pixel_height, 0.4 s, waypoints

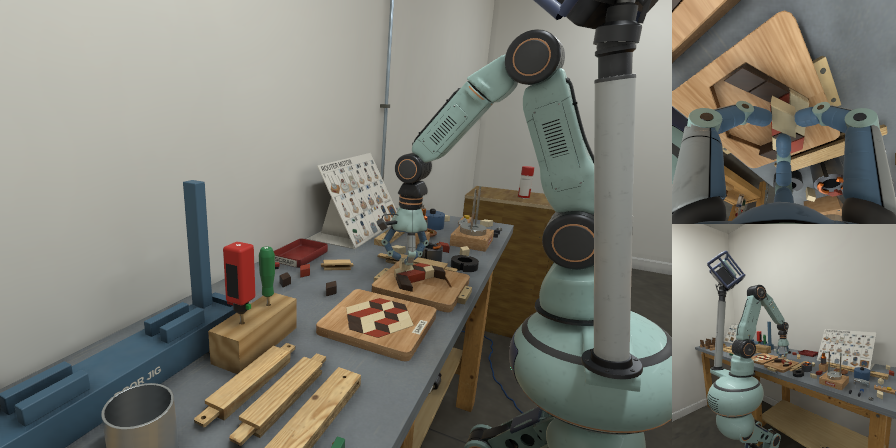R 196 417 1063, 0 100 1, -3 -1 100, 28, tips 0 -23 132, 19 11 132, -18 10 132. Base. Camera 487, 1 29 96, 100 -2 0

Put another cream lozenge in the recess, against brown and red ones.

R413267063500501500485t500501499i497498498m503499498 B500500500
